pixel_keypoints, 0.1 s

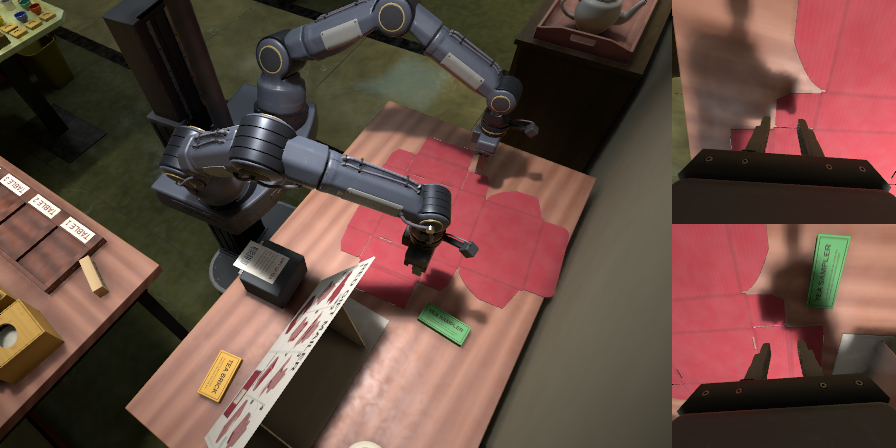R 191 85 955, 9 51 86, -45 79 -42, 38. L 399 -162 1167, 3 61 79, -46 71 -53, 38. Base. Camera 955, -7 -56 -83

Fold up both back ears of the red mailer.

R601537538600556533591587535 L655359499 B500500500
